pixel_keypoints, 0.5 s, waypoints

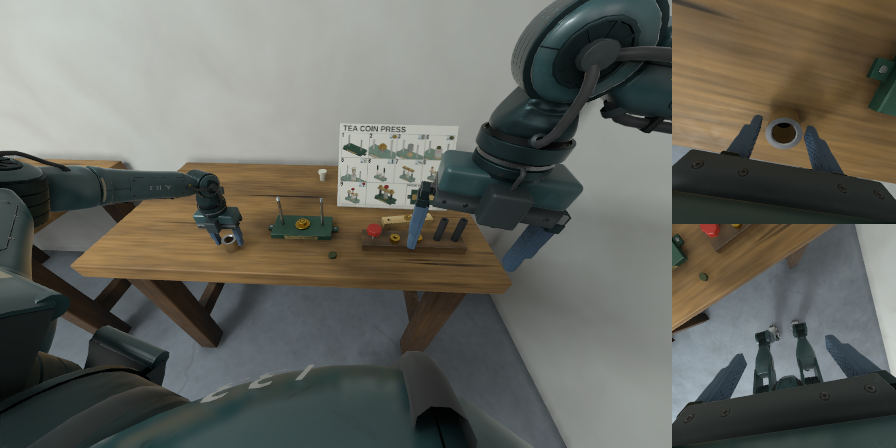R 164 32 296, 0 74 68, 95 21 -23, 110. L -332 53 698, 0 74 68, 100 3 -4, 59. Base. Head 18 43. Camera 546, 0 -74 -68

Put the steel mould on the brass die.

L379479500399524502388523499
